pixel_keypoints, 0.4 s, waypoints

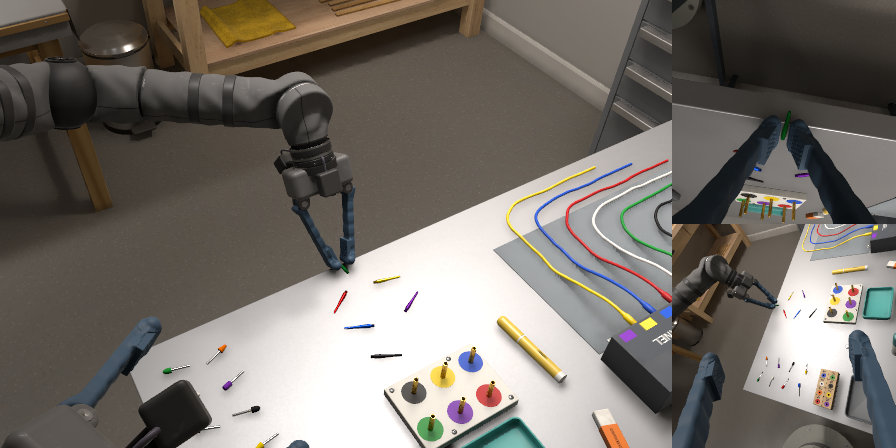R -88 126 471, 29 -14 95, 79 60 -15, 124. L 6 55 1050, 24 92 31, 86 -35 37, 8. Camera 798, 0 -71 -71

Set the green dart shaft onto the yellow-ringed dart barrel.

R276875500304667500455855500 L478443522510542505493553503
